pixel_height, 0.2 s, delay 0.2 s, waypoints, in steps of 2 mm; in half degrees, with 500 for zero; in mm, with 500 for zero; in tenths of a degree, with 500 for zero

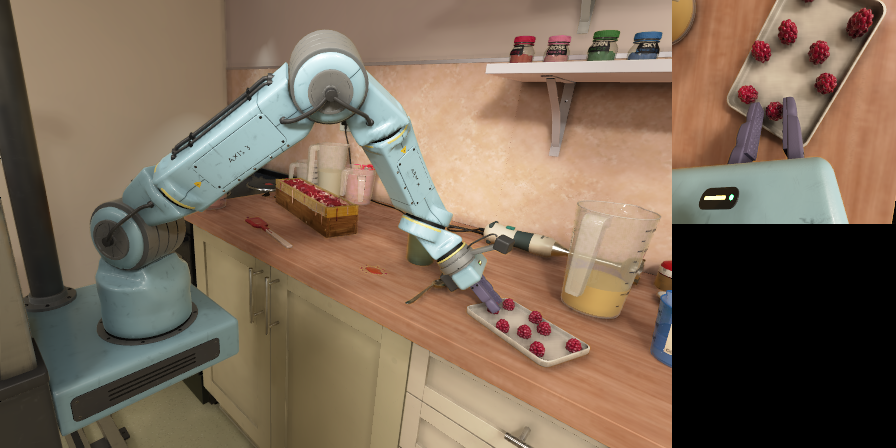R 302 333 605, 65 68 -34, -46 0 -89, 24. Base. Camera 1269, 2 31 95, 100 -5 0

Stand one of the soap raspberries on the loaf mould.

R492303467500500500492 B500501500
